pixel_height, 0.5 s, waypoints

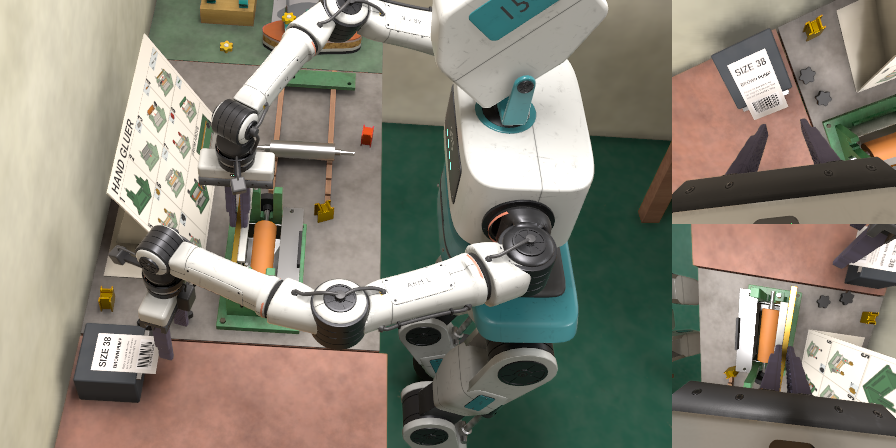R -103 1431 1110, 0 100 0, -100 0 4, 9. L -207 1501 897, 0 100 0, 27 0 96, 61. Base. Camera 1616, 4 79 61, 100 -5 0

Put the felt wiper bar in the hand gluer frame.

R239229148500500500491 L173335115 B500500500
